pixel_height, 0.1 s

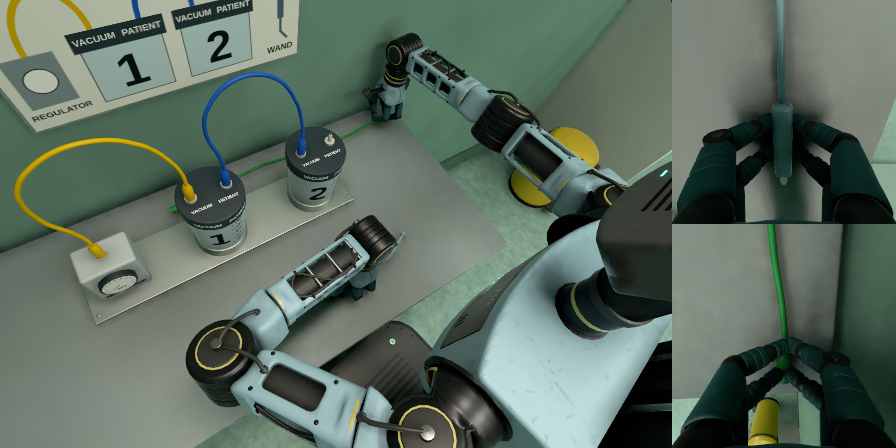R 241 806 791, -1 100 -1, -48 0 88, 0, tips 18 0 127, 19 7 132, -19 8 129, -19 -8 129. L 143 816 292, 0 100 1, 54 0 -84, 12, tips 18 13 130, 19 -16 130, -19 -15 131, -19 14 130. Base. Camera 831, 12 88 47, 99 -13 0

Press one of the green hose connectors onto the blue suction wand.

R380116023500500500500t501534469i500450434m500453445r500546446 L350280015500500500488t500463474i500551442m500551440r500450444
